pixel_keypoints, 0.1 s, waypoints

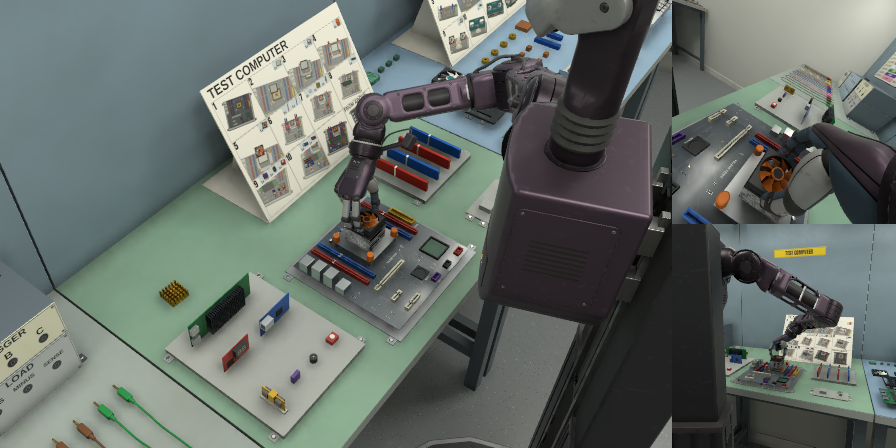R 57 -12 1356, 20 79 58, -59 57 -57, 45, tips 13 10 104, 20 68 105, 5 67 105, -9 35 47, -18 35 43. Base. Camera 1043, 0 -70 -72

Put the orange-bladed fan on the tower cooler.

R515413501534481497519503504t501520497i499491499m500490498r500500500l501499501 B500500499
